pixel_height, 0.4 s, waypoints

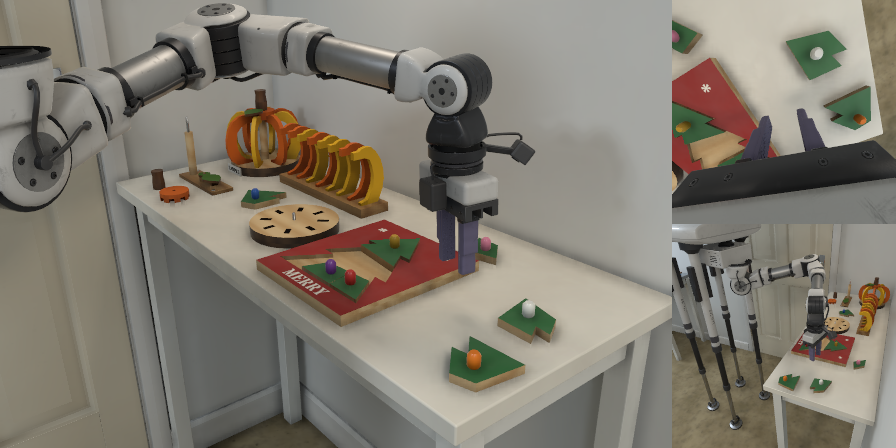R 144 367 778, 3 100 1, 38 -1 -92, 36. Base. Camera 450, -1 38 93, 100 4 0

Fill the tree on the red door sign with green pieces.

R522275068498496503500 B500500500
